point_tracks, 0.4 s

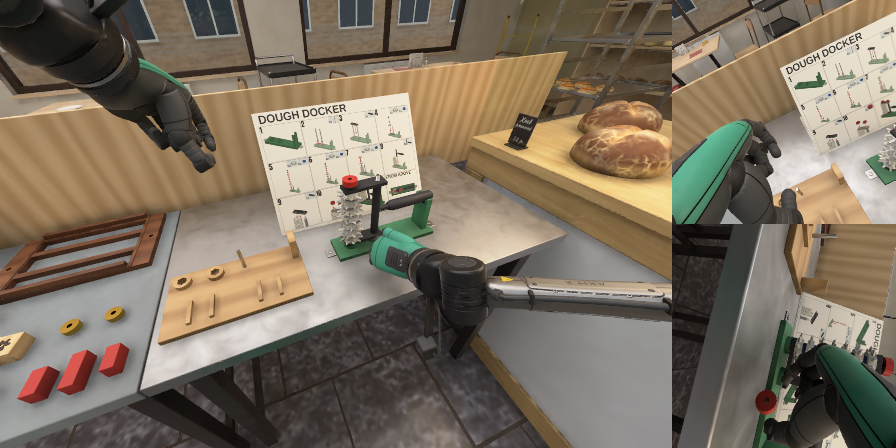R 126 62 512, 36 -4 93, -91 -23 34, 29, tips 15 16 124, 15 77 125, 6 44 74, -10 40 66, -22 39 60. L -170 -90 338, 29 67 68, 35 59 -73, 25, tips 16 -19 106, 16 -75 108, 7 -44 74, -10 -40 66, -21 -40 59. Base. Head 10 24. Camera 419, -5 -77 -64
0: (385.1, 263.5, 0.400)
1: (406.4, 255.7, 0.504)
2: (383.3, 249.4, 0.521)
3: (0.015, 0.016, 0.124)
4: (0.015, 0.077, 0.125)
5: (0.006, 0.044, 0.074)
6: (-0.010, 0.040, 0.066)
7: (-0.022, 0.039, 0.060)
10: (142.4, 62.4, 0.257)
11: (213.3, 165.5, 0.322)
12: (213.9, 152.9, 0.355)
13: (0.016, -0.019, 0.106)
14: (0.016, -0.075, 0.108)
15: (0.007, -0.044, 0.074)
16: (-0.010, -0.040, 0.066)
17: (-0.021, -0.040, 0.059)
base: (0.000, 0.000, 0.000)
head: (0.174, 0.418)

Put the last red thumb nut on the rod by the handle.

0: (388.2, 261.4, 0.425)
1: (407.5, 254.1, 0.529)
2: (385.2, 248.3, 0.546)
4: (0.014, 0.077, 0.125)
7: (-0.021, 0.039, 0.060)
10: (142.7, 62.5, 0.257)
11: (213.5, 165.5, 0.322)
12: (214.1, 152.9, 0.355)
17: (-0.022, -0.040, 0.058)
head: (0.172, 0.419)
